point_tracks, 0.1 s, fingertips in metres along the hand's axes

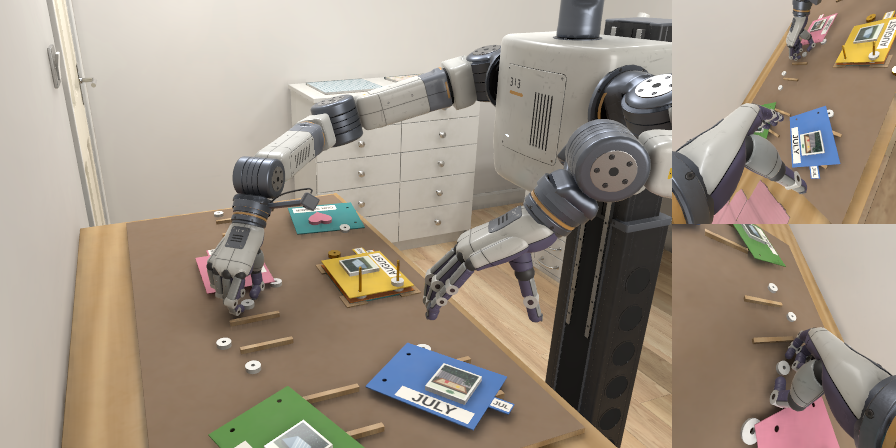R -150 140 998, 1 92 39, -34 37 -86, 19, tips 17 23 106, 17 71 108, 6 43 74, -10 40 66, -22 39 59. L 179 100 716, 1 92 38, 97 8 -23, 96, tips 15 12 123, 21 -106 124, 4 -106 125, -13 -107 122, -28 -104 102. Base. Camera 518, -2 -92 -39
0: (240.1, 241.2, 0.952)
1: (250.9, 300.6, 1.015)
2: (240.0, 311.9, 0.982)
3 thumb: (0.017, 0.023, 0.106)
4 index: (0.017, 0.071, 0.108)
5 middle: (0.006, 0.043, 0.074)
6 ring: (-0.010, 0.040, 0.066)
7 little: (-0.022, 0.039, 0.059)
10: (492.2, 213.4, 0.670)
11: (533.5, 311.6, 0.703)
12: (434.7, 300.5, 0.730)
13 thumb: (0.015, 0.012, 0.123)
14 index: (0.021, -0.106, 0.124)
15 middle: (0.004, -0.106, 0.125)
16 ring: (-0.013, -0.107, 0.122)
17 little: (-0.028, -0.104, 0.102)
base: (0.000, 0.000, 0.000)

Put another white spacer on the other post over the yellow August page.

0: (240.4, 244.0, 0.954)
1: (251.2, 303.1, 1.017)
2: (240.2, 314.5, 0.983)
7 little: (-0.021, 0.039, 0.059)
10: (492.3, 213.2, 0.671)
11: (533.6, 311.4, 0.703)
12: (434.8, 300.3, 0.730)
